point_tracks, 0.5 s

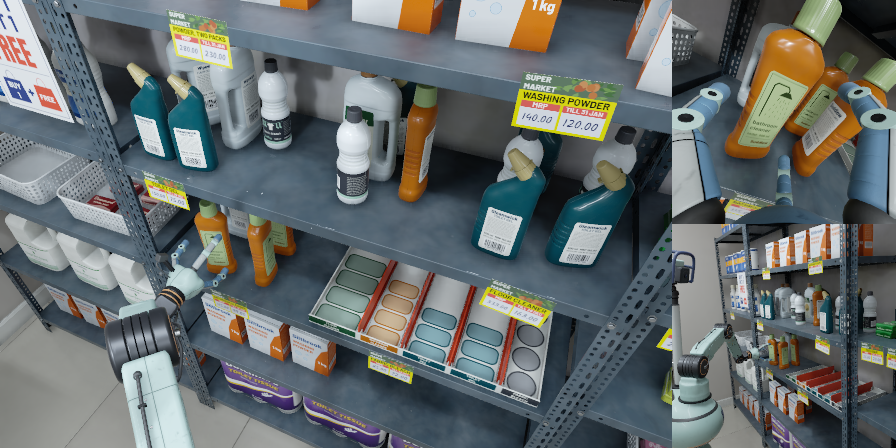R -337 74 1282, 37 -64 68, 93 27 -25, 130, tips 0 -73 147, 63 37 147, -63 36 147. Base. Camera 1071, 0 -72 -69
0: (181.5, 283.9, 1.201)
1: (183.6, 243.2, 1.301)
2: (232.6, 259.2, 1.264)
3: (0.000, -0.073, 0.147)
4: (0.063, 0.037, 0.147)
5: (-0.063, 0.036, 0.147)
base: (0.000, 0.000, 0.000)

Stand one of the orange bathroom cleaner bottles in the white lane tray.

0: (193.4, 269.0, 1.236)
1: (194.4, 230.5, 1.336)
2: (242.6, 245.7, 1.299)
4: (0.064, 0.037, 0.147)
5: (-0.064, 0.037, 0.147)
